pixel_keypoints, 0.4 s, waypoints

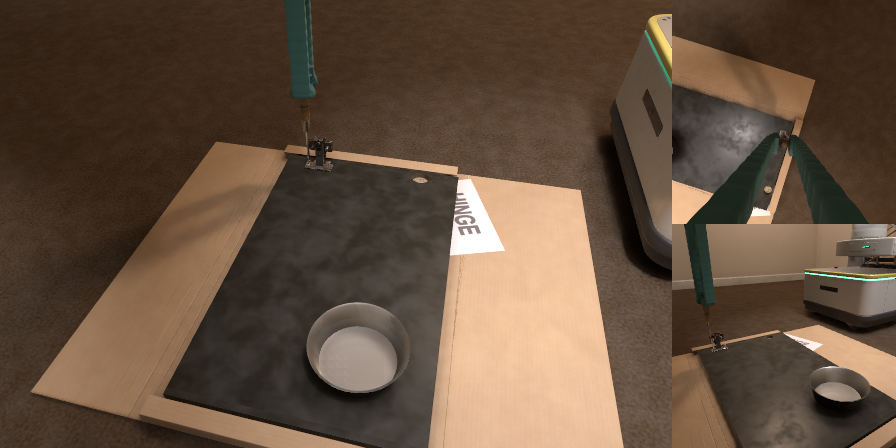R -63 -279 950, 2 72 69, 6 -69 72, 22. Camera 681, -2 -72 -69

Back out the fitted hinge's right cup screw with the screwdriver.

R462197503472294508463285497
